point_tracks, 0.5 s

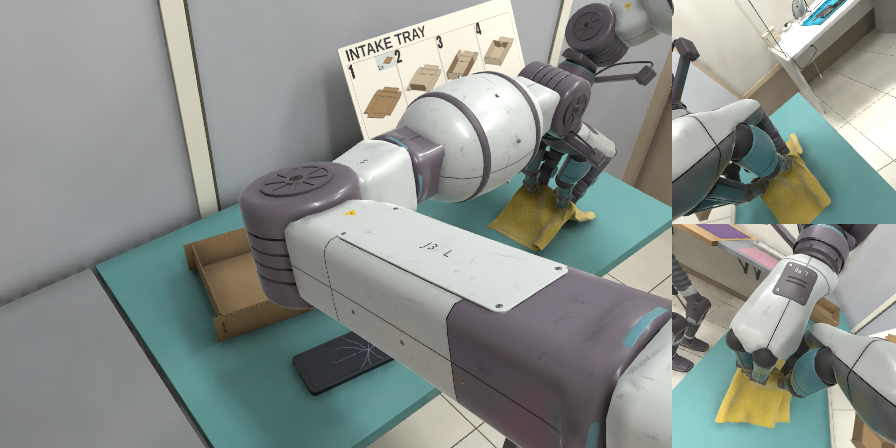R 358 -76 1071, 7 81 59, -84 37 -40, 0, tips 22 57 152, 24 77 154, 9 56 78. L 390 -45 1033, -5 70 71, -84 36 -41, 0, tips 22 -48 153, 25 -67 156, 9 -56 79. Base. Camera 710, -1 -76 -65
0: (549.5, 116.9, 1.000)
1: (544.3, 177.3, 1.075)
2: (536.2, 181.2, 1.067)
3: (0.022, 0.057, 0.152)
4: (0.024, 0.077, 0.154)
5: (0.009, 0.056, 0.078)
10: (591.2, 138.9, 0.948)
11: (562.8, 198.1, 1.029)
12: (570.9, 194.1, 1.037)
13: (0.022, -0.048, 0.153)
14: (0.025, -0.067, 0.156)
15: (0.009, -0.056, 0.079)
base: (0.000, 0.000, 0.000)

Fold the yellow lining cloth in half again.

0: (547.7, 91.1, 0.941)
1: (542.4, 156.9, 1.015)
2: (533.7, 160.9, 1.007)
3: (0.023, 0.070, 0.147)
4: (0.025, 0.065, 0.151)
5: (0.009, 0.055, 0.078)
10: (592.8, 112.5, 0.889)
11: (562.6, 177.7, 0.970)
12: (571.2, 173.6, 0.978)
13: (0.023, -0.064, 0.147)
14: (0.028, -0.047, 0.148)
15: (0.009, -0.055, 0.079)
